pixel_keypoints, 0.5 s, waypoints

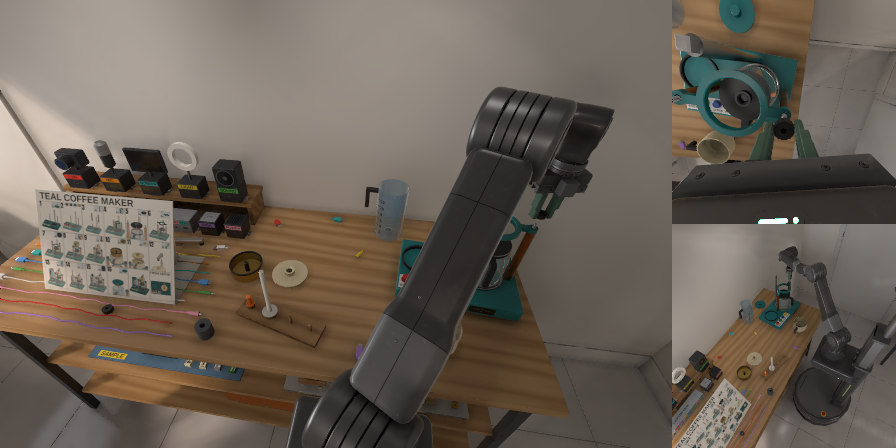R 506 -28 790, 0 77 64, 100 -2 2, 27. Base. Camera 780, 0 -77 -64

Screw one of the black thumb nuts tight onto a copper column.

R720435525695495524702496523 B500500500
